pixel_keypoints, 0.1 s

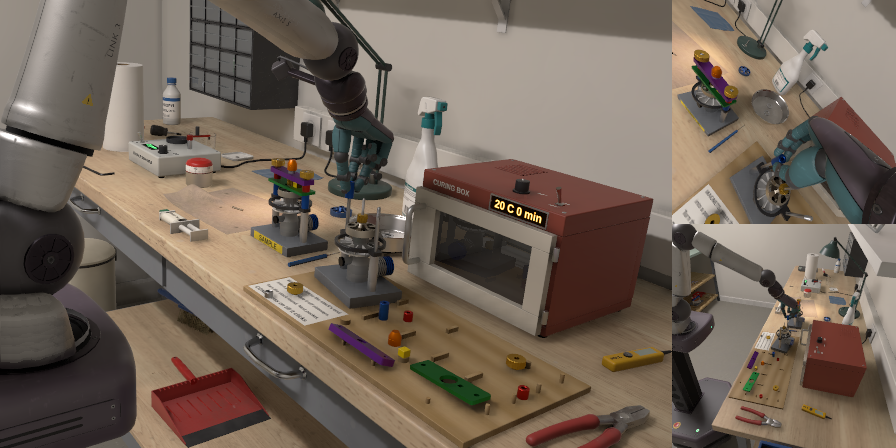R 23 -65 1123, -10 94 31, 56 -21 80, 6, tips 16 35 124, 24 56 126, 7 55 125, -10 43 58, -21 41 52. Base. Camera 456, 7 -95 -31

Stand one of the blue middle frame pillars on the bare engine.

R521351508509464510516461506t500506498i499496499m500498499r500500499l500500500
